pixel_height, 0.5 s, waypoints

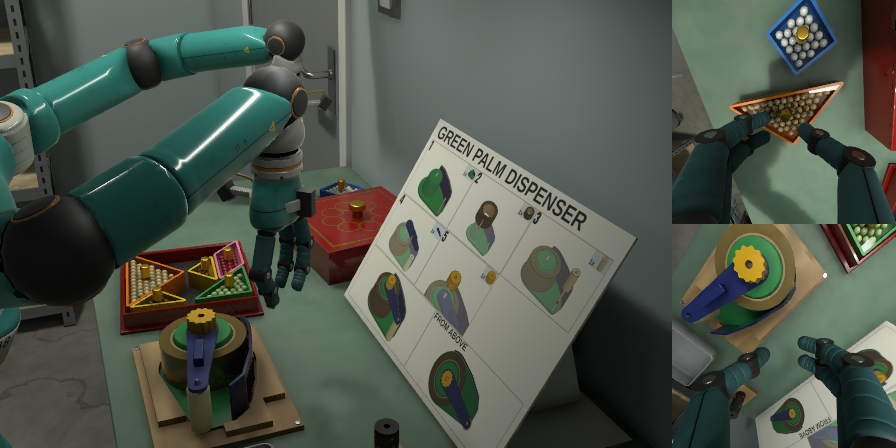R -73 471 836, -1 100 -1, 37 1 93, 30, tips 0 -24 145, 12 23 147, -12 23 147. L -96 519 1393, -1 100 8, 14 8 -99, 30, tips 0 24 146, 12 -23 147, -12 -23 147. Base. Camera 603, 0 42 91, 100 1 0

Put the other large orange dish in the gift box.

R280284132501500499501t500499500i500500500 L289174061500500500488t500494500i500506500m500506500 B500500500
